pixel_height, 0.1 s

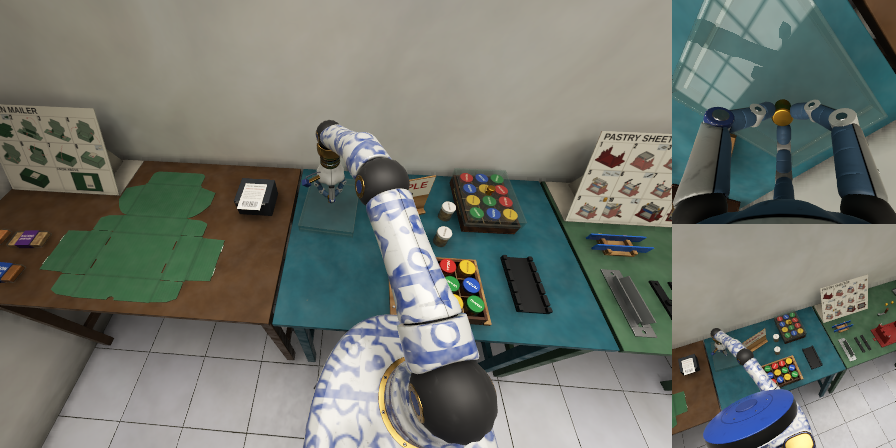R -17 731 644, 0 100 -1, -9 1 100, 19, tips 0 -20 144, 14 8 143, -15 8 142. Base. Camera 795, 0 81 58, 100 0 0

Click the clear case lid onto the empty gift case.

R330191080500500500484t500518492i479488487m521488488 B500500500
